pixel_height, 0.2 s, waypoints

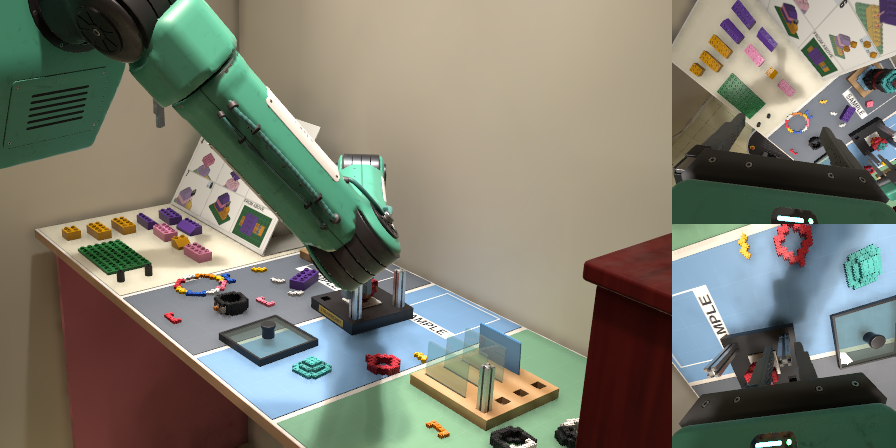R 50 631 1431, 0 100 0, -84 0 -54, 30. L -289 418 1751, 1 100 0, 95 0 -30, 110. Base. Camera 709, 1 34 94, 100 -2 0

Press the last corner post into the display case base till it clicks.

R356285082500500500500 L187123290 B500500500
